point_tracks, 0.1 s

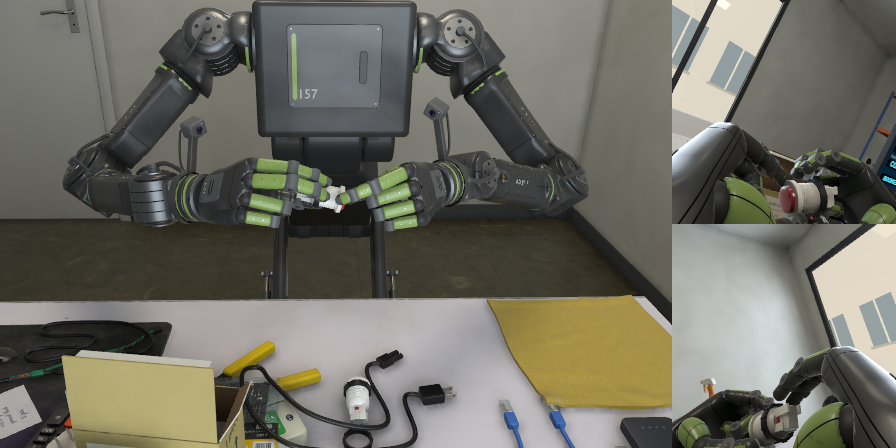R -25 -35 696, 97 19 13, 17 -24 -96, 42, tips 15 18 125, 23 75 125, 6 76 126, -10 40 66, -21 39 60. L 10 -31 702, -96 27 -11, -12 1 99, 14, tips 15 -27 124, 15 -68 125, 7 -45 63, -10 -43 56, -22 -42 51. Camera 499, 1 -91 -42
0: (213.5, 173.1, 0.681)
1: (310.4, 200.7, 0.726)
2: (317.5, 185.9, 0.667)
3: (0.015, 0.018, 0.125)
4: (0.023, 0.075, 0.125)
5: (0.006, 0.076, 0.126)
6: (-0.010, 0.040, 0.066)
7: (-0.021, 0.039, 0.060)
10: (436.8, 171.6, 0.715)
11: (341.7, 198.1, 0.719)
12: (345.4, 196.6, 0.685)
13: (0.015, -0.027, 0.124)
14: (0.015, -0.068, 0.125)
15: (0.007, -0.045, 0.063)
16: (-0.010, -0.043, 0.056)
17: (-0.022, -0.042, 0.051)

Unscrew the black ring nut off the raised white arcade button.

0: (213.4, 173.5, 0.681)
1: (310.3, 201.2, 0.726)
2: (317.3, 187.1, 0.666)
6: (-0.010, 0.040, 0.065)
7: (-0.021, 0.039, 0.059)
10: (436.2, 173.9, 0.716)
11: (341.8, 199.4, 0.711)
12: (344.1, 198.2, 0.691)
13: (0.018, -0.051, 0.116)
14: (0.019, -0.045, 0.117)
15: (0.007, -0.044, 0.064)
17: (-0.021, -0.042, 0.051)
